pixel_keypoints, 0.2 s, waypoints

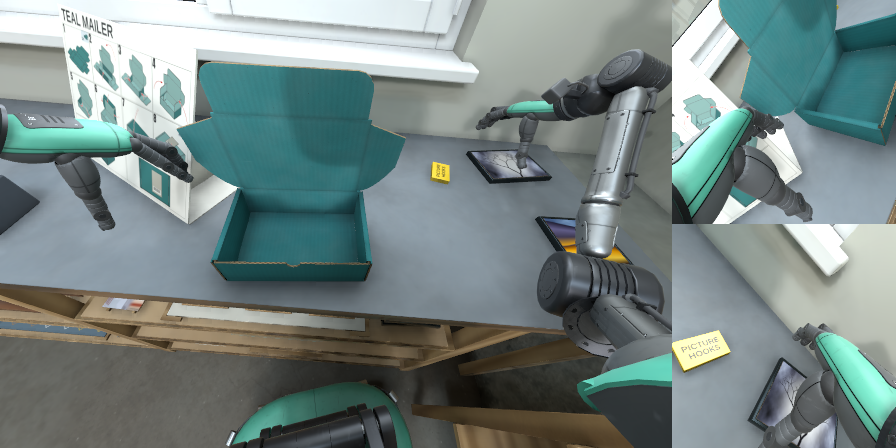R 397 -187 550, -7 59 80, -23 -79 57, 96, tips 15 -30 111, 21 125 110, 4 127 110, -13 128 107, -30 123 86. L -277 -41 330, -2 56 83, -60 66 -46, 96, tips 15 12 123, 21 -105 124, 4 -106 125, -12 -107 121, -29 -104 102. Base. Head -12 36. Camera 1159, 6 -61 -79

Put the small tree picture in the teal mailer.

R720326517695422512664378514t500496498i500502499m500501501r500500500l500500500 L236342501273494504347426498t500500500i500499500m500500500r500500500l500500500 B500500500
